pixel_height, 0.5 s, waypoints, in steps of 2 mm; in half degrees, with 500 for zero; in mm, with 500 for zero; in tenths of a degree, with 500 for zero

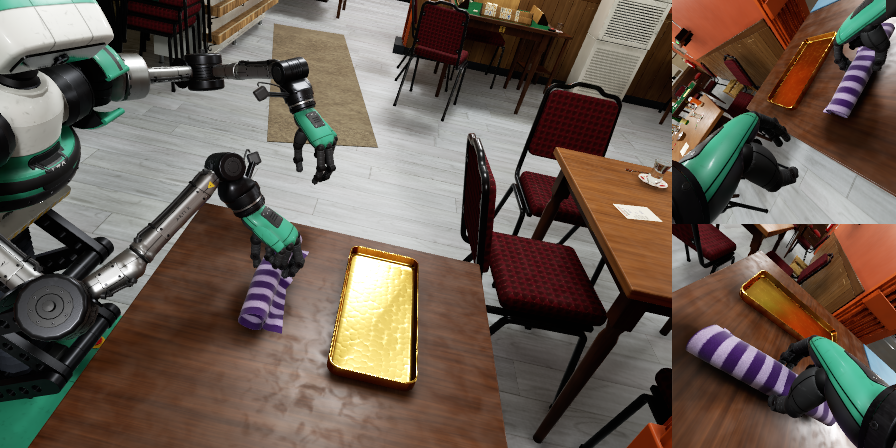R -14 619 737, 0 100 -1, 98 0 -20, 42, tips 15 13 125, 24 69 125, 7 70 126, -10 41 60, -22 41 54. L 30 543 987, 0 100 0, -77 0 64, 41, tips 15 -19 124, 24 -75 126, 6 -75 125, -10 -40 66, -21 -39 59. Base. Camera 1464, 10 56 82, 99 -17 0

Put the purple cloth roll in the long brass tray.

R274265423500500500485t501508499i500496499m499496498r500499500l501500500 L308171460500500500501t500500500i500500500m500500500r500500500l501499499 B521500500
